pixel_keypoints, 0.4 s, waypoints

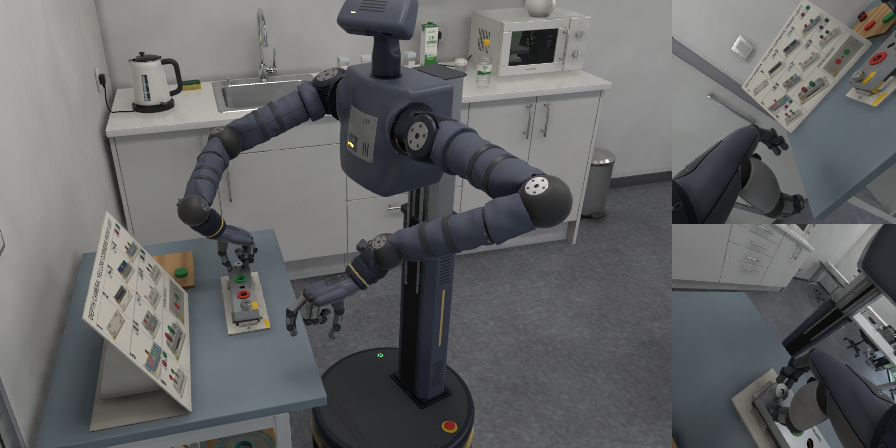R -256 103 1572, 1 88 47, 79 -30 54, 27, tips 15 26 124, 24 68 126, 6 68 125, -10 40 66, -21 39 59. L -46 216 1234, -23 95 23, 95 17 24, 66, tips 15 -6 125, 24 -87 125, 7 -87 125, -10 -40 66, -21 -39 59. Base. Camera 897, -2 -88 -48

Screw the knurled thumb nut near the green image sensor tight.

R397497499396566493406550506t500500500i500500500m500501500r500500500l500500500 L490576500497661501454653499t500500500i500501500m500500500r500500500l500500500 B500500500
